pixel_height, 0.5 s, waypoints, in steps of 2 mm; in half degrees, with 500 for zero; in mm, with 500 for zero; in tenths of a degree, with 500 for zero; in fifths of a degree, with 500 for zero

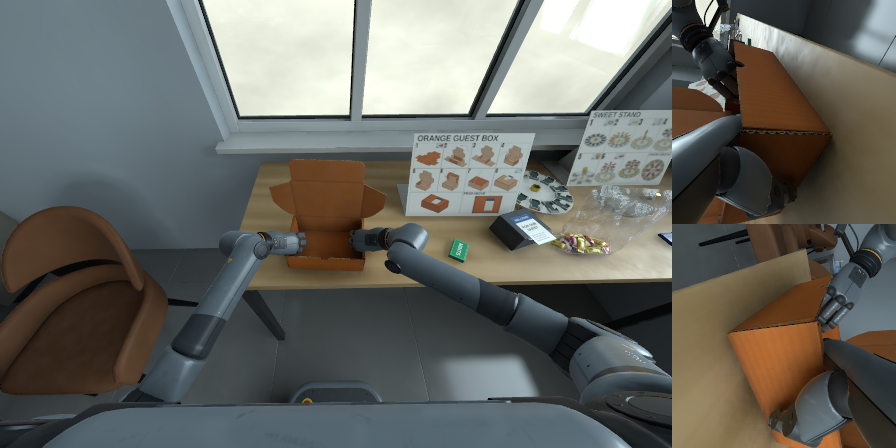R 88 630 444, 0 78 62, -100 0 -1, 6, tips 17 35 123, 24 58 124, 6 57 124, -13 56 120. L -152 635 436, -4 78 62, -100 -1 -5, 7, tips 17 -40 123, 25 -62 124, 6 -66 124, -14 -68 120. Base. Head -1 50. Camera 1439, 0 77 64, 100 0 0

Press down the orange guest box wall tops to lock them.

R361241405500500500494t501510497i500497499m500499500r500499500 L291244402500500500493t501493498i500503499m500500500r500499500 B500500500
